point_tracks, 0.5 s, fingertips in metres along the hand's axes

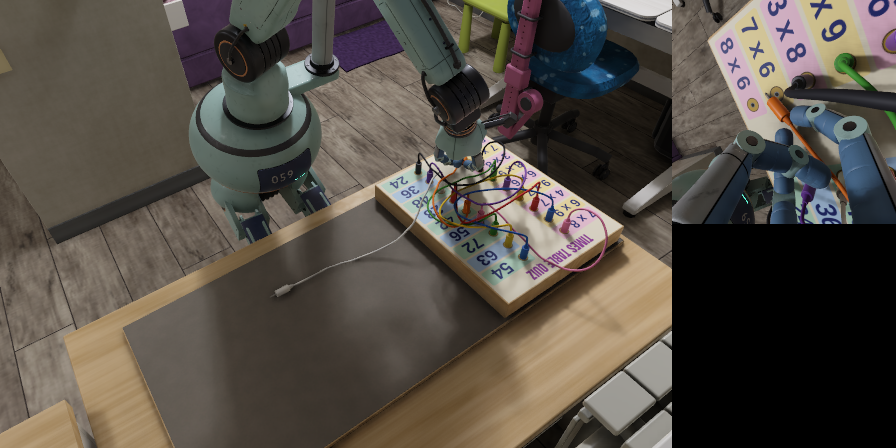R 259 -135 1077, 25 29 92, -34 92 -20, 24, tips 0 29 102, 13 8 147, -13 8 147. Base. Camera 780, -7 -69 -72
0: (459.6, 130.5, 0.966)
1: (464.2, 147.7, 1.081)
2: (458.0, 166.6, 1.073)
3 thumb: (0.000, 0.029, 0.102)
4 index: (0.013, 0.008, 0.147)
5 middle: (-0.013, 0.008, 0.147)
base: (0.000, 0.000, 0.000)

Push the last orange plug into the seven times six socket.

0: (459.7, 131.7, 0.970)
1: (464.3, 148.7, 1.086)
2: (458.2, 167.4, 1.077)
3 thumb: (0.000, 0.028, 0.102)
